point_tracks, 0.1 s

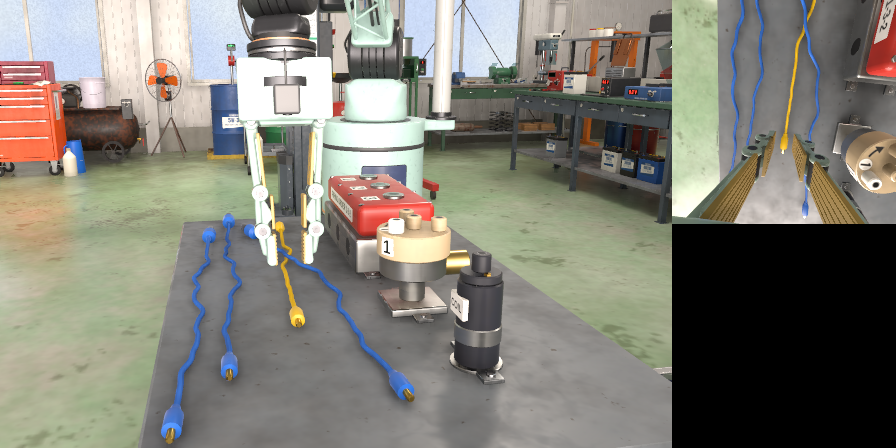R -62 28 836, 3 99 11, 99 -5 15, 34. Camera 331, -1 -97 -25
0: (284.9, 153.7, 0.822)
1: (268.0, 244.9, 0.832)
2: (308.4, 242.9, 0.840)

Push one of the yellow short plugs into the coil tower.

0: (289.6, 161.4, 0.813)
1: (272.3, 253.9, 0.819)
2: (313.3, 251.9, 0.827)
